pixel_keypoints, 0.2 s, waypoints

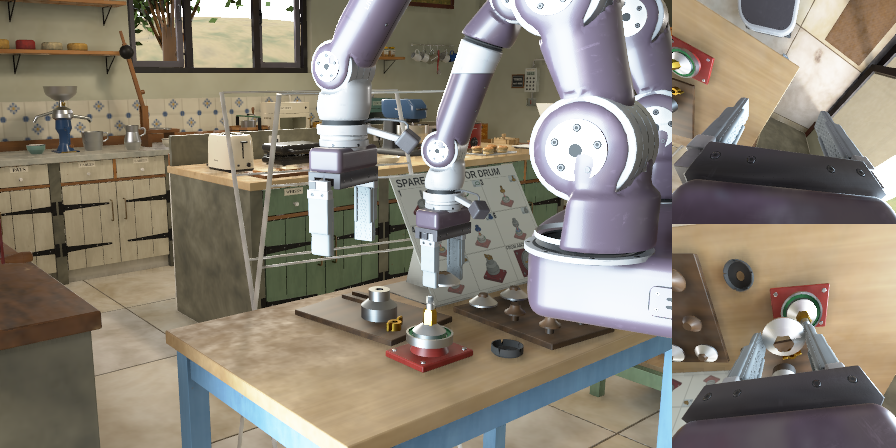R 188 92 1243, 2 98 20, -73 15 -67, 57. L 12 19 943, 1 98 20, -55 17 -82, 94. Base. Camera 1315, -1 -98 -20

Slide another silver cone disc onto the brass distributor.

R595483485606580483581591487 L507386500 B500500500
